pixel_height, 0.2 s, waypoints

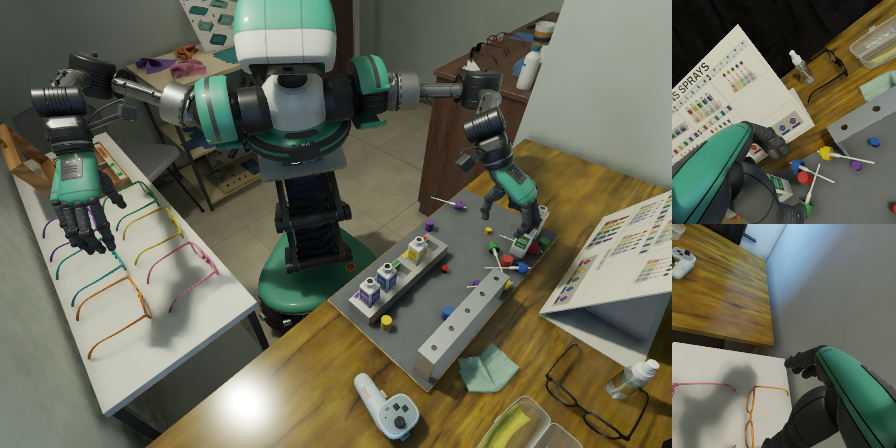R -443 429 457, 0 100 0, 22 0 -98, 96, tips 15 -12 123, 21 106 124, 4 106 125, -13 107 122, -28 104 102. L 340 546 535, -1 100 1, -74 -1 67, 60, tips 15 -9 124, 24 -84 126, 7 -85 125, -10 -40 66, -22 -40 59. Base. Camera 706, -4 70 71, 100 5 0

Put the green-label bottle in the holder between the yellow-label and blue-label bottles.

R113223277 L524215156500498500501t500500500m500501501r500501499l500500500 B500500500
